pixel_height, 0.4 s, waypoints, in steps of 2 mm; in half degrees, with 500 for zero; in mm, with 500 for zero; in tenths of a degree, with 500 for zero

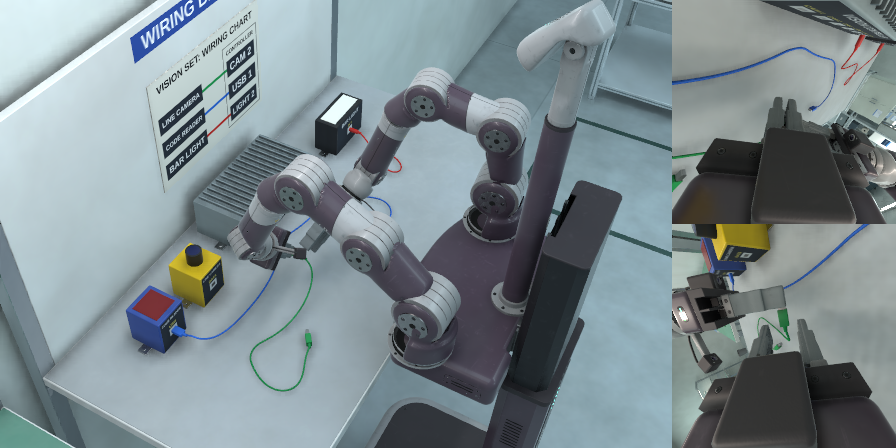R -31 1389 1311, -61 63 -47, 32 74 59, 38. L -87 1408 1310, 33 74 59, 37 -67 64, 7. Base. Camera 2312, 1 71 70, 100 -2 0

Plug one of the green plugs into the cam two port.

R301254451502503501500 L285249452500500500493 B500500500
